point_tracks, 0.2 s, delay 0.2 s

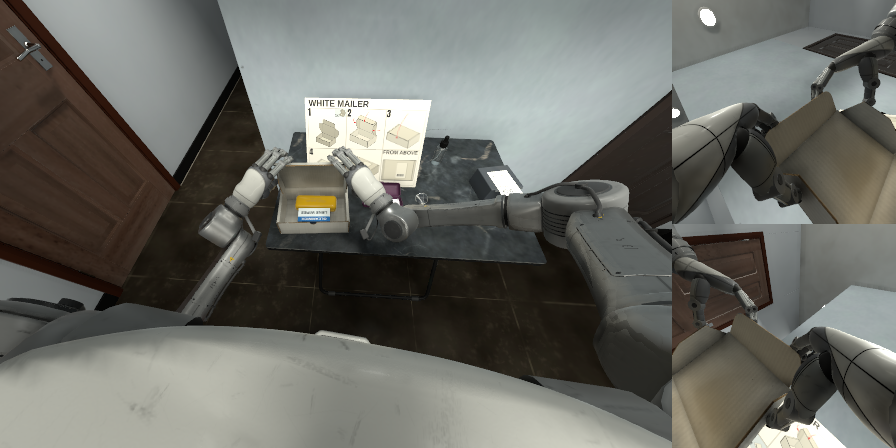R 15 -158 681, -43 -53 73, -44 -58 -68, 83, tips 11 1 134, 25 101 136, 6 100 135, -11 101 131. L -159 -154 677, 40 -54 74, -44 60 67, 82, tips 11 -2 134, 25 -100 135, 7 -100 135, -11 -101 132. Base. Camera 700, 0 -53 -85
0: (361.3, 185.8, 0.593)
1: (347.3, 181.4, 0.716)
2: (332.2, 155.3, 0.646)
3: (0.011, 0.001, 0.134)
4: (0.025, 0.101, 0.136)
5: (0.006, 0.100, 0.135)
6: (-0.011, 0.101, 0.131)
10: (253.1, 187.5, 0.588)
11: (275.8, 182.5, 0.711)
12: (285.7, 156.1, 0.643)
13: (0.011, -0.002, 0.134)
14: (0.025, -0.100, 0.135)
15: (0.007, -0.100, 0.135)
16: (-0.011, -0.101, 0.132)
base: (0.000, 0.000, 0.000)

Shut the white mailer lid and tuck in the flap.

0: (359.9, 190.2, 0.595)
1: (346.8, 184.0, 0.716)
2: (327.1, 164.6, 0.651)
3: (0.012, 0.005, 0.134)
4: (0.025, 0.100, 0.136)
10: (254.3, 192.2, 0.591)
11: (276.0, 185.4, 0.713)
12: (291.0, 165.4, 0.648)
13: (0.011, -0.006, 0.134)
16: (-0.011, -0.100, 0.132)
